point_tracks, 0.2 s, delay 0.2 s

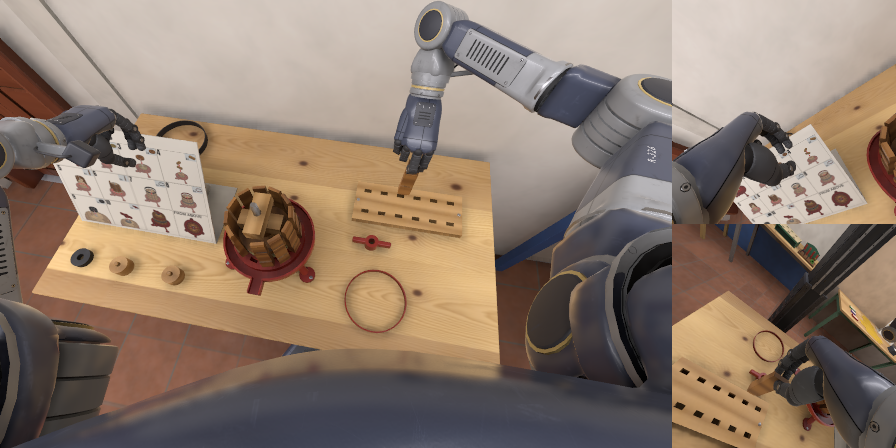R 167 -129 619, 0 41 91, -19 90 -41, 5, tips 15 37 124, 23 57 125, 6 56 125, -10 42 57, -22 42 51. L -378 -132 542, 2 26 97, -11 96 -25, 18, tips 15 -30 125, 24 -63 126, 6 -63 126, -10 -41 66, -22 -39 60. Base. Head -5 65. Camera 794, 0 -42 -91
0: (430.6, 120.5, 0.510)
1: (414.3, 157.3, 0.624)
2: (413.4, 166.8, 0.614)
3: (0.015, 0.037, 0.124)
4: (0.023, 0.057, 0.125)
5: (0.006, 0.056, 0.125)
6: (-0.010, 0.042, 0.057)
7: (-0.022, 0.042, 0.051)
10: (73.5, 111.1, 0.426)
11: (128.1, 160.9, 0.537)
12: (133.9, 142.5, 0.546)
13: (0.015, -0.030, 0.125)
14: (0.024, -0.063, 0.126)
15: (0.006, -0.063, 0.126)
16: (-0.010, -0.041, 0.066)
17: (-0.022, -0.039, 0.060)
base: (0.000, 0.000, 0.000)
head: (-0.089, 1.135)

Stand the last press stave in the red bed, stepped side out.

0: (391.9, 119.0, 0.458)
1: (381.8, 160.8, 0.571)
2: (380.1, 169.1, 0.563)
3: (0.017, 0.056, 0.116)
4: (0.022, 0.048, 0.121)
5: (0.006, 0.047, 0.121)
6: (-0.011, 0.042, 0.056)
7: (-0.021, 0.042, 0.050)
10: (73.1, 111.1, 0.425)
11: (127.7, 161.0, 0.537)
12: (133.6, 142.4, 0.546)
15: (0.006, -0.063, 0.125)
17: (-0.021, -0.039, 0.059)
